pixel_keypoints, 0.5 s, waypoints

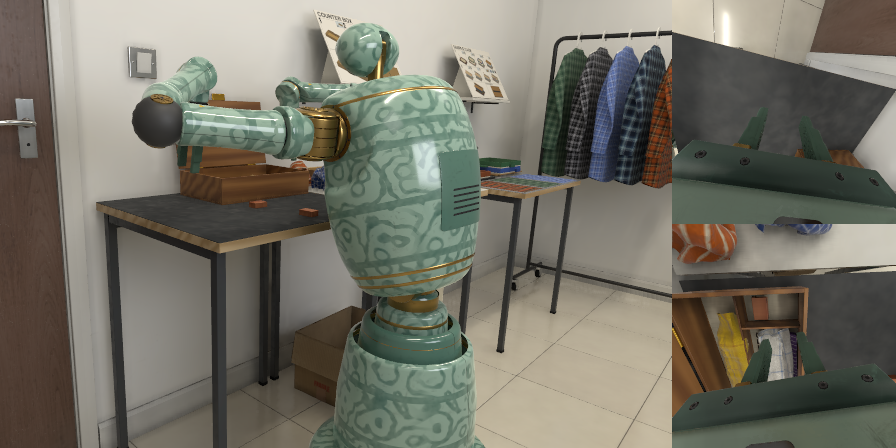R -158 -223 1724, -5 97 24, 86 16 -49, 36. L -357 -144 1265, -19 92 35, -73 -37 58, 45. Base. Camera 1094, 4 -97 -22

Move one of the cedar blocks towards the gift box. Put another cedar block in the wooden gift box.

R453343492444398492460400492 L357337500 B500500500
